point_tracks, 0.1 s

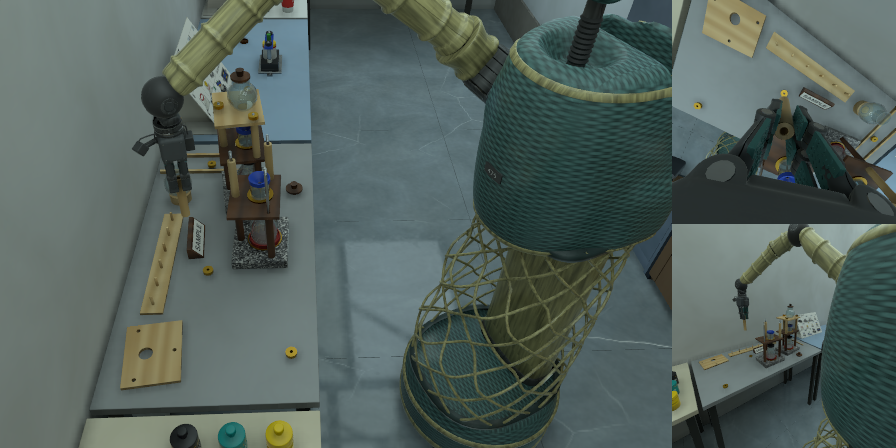R -376 -102 1364, -4 72 70, -31 -67 67, 17. Base. Camera 1972, 2 -72 -69
0: (170.1, 139.3, 1.281)
1: (179.2, 185.1, 1.352)
2: (177.2, 175.5, 1.377)
base: (0.000, 0.000, 0.000)

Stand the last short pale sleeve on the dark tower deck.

0: (185.9, 124.2, 1.268)
1: (194.4, 170.0, 1.343)
2: (192.7, 162.7, 1.362)
